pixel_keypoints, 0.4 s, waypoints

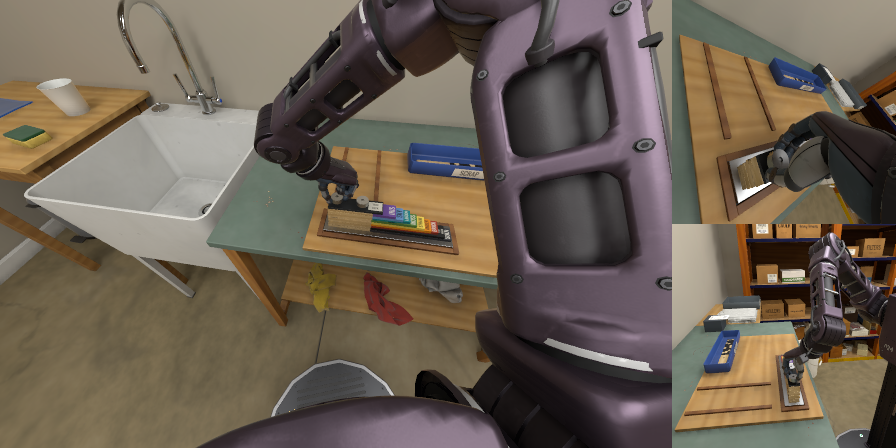R 3 -59 485, 0 62 78, 89 -36 28, 21, tips 14 22 105, 20 55 106, 5 55 105, -8 36 47, -18 35 43. Base. Camera 1304, 0 -62 -79

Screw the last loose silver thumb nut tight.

R501385495497470478504447514t499496500i500505500m500505500r500499500l501499501 B500500500
